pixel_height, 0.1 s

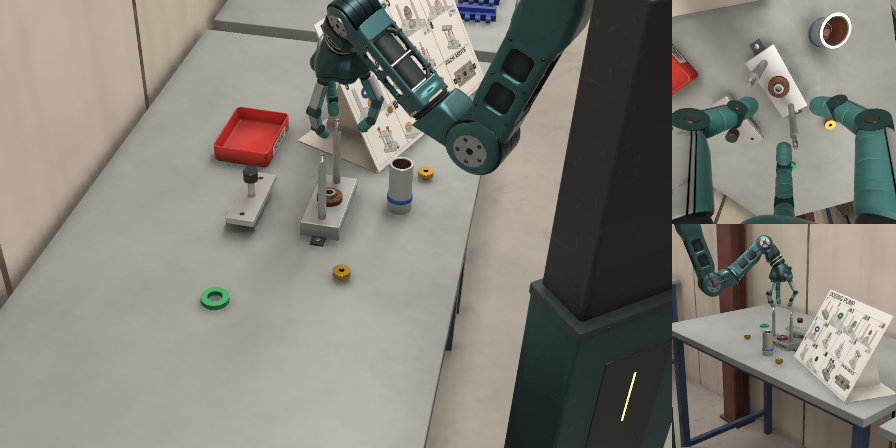R 13 882 1405, 1 100 0, 28 0 -96, 60, tips 0 -39 152, 33 19 152, -33 19 152. Base. Camera 1075, 0 62 79, 100 -1 0

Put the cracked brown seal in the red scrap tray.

R329128176500500501501t500500500i500500500m500501500 B500500500
